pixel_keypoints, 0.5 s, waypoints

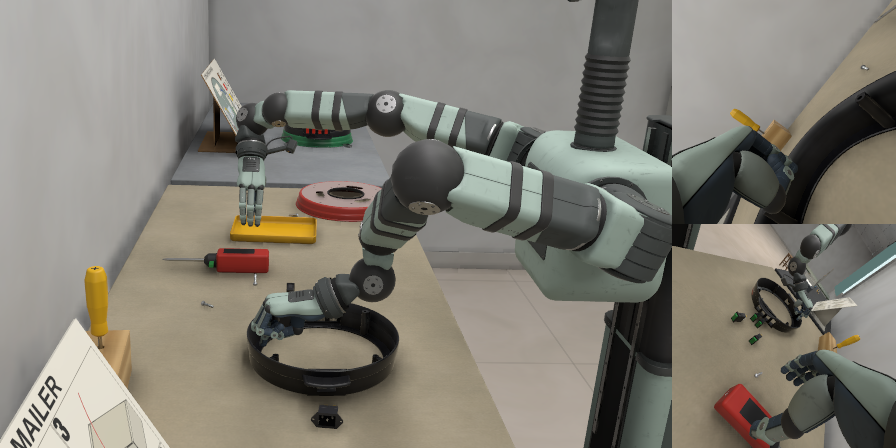R -164 -20 1510, -5 94 33, 6 34 -94, 66, tips 13 0 104, 17 79 106, 4 78 105, -10 80 102. L -113 186 1167, -47 84 27, 88 43 20, 0, tips 18 -37 67, 15 -40 105, 5 -37 62, -9 -34 56. Base. Camera 611, 5 -94 -33

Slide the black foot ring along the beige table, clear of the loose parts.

R420399500420474498419494502t500500500i500499499m500500500r500500500 L429592483400690483389683483t500499500i500500500m500500500r500500500 B500500500
